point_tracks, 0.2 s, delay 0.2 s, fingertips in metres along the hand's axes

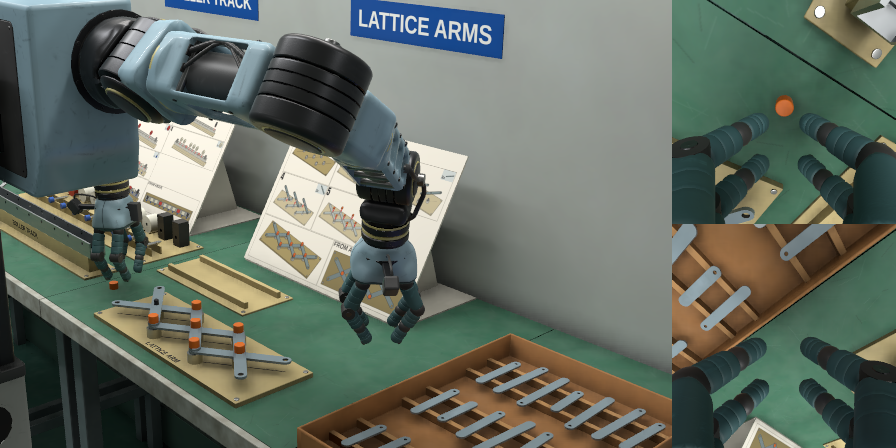R 58 134 1264, -2 87 48, -100 1 -7, 24, tips 18 -20 131, 19 20 131, -19 20 131, -19 -20 131. L -377 78 1693, 6 95 30, 31 -30 90, 22, tips 19 19 131, 19 -19 131, -19 -20 132, -19 19 131. Base. Camera 662, 1 -95 -32
0: (383.2, 246.1, 1.206)
1: (395.3, 324.3, 1.265)
2: (362.1, 325.0, 1.262)
3 thumb: (0.018, -0.020, 0.131)
4 index: (0.019, 0.020, 0.131)
5 middle: (-0.019, 0.020, 0.131)
6 ring: (-0.019, -0.020, 0.131)
10: (113.0, 202.3, 1.657)
11: (127.6, 263.4, 1.712)
12: (115.5, 271.5, 1.675)
13 thumb: (0.019, 0.019, 0.131)
14 index: (0.019, -0.019, 0.131)
15 middle: (-0.019, -0.020, 0.132)
16 ring: (-0.019, 0.019, 0.131)
base: (0.000, 0.000, 0.000)

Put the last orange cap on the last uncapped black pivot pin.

0: (393.4, 246.6, 1.196)
1: (406.5, 327.2, 1.252)
2: (372.7, 328.0, 1.249)
5 middle: (-0.019, 0.019, 0.131)
10: (113.0, 202.3, 1.657)
11: (127.7, 263.4, 1.712)
12: (115.6, 271.5, 1.675)
13 thumb: (0.019, 0.020, 0.131)
16 ring: (-0.019, 0.020, 0.131)
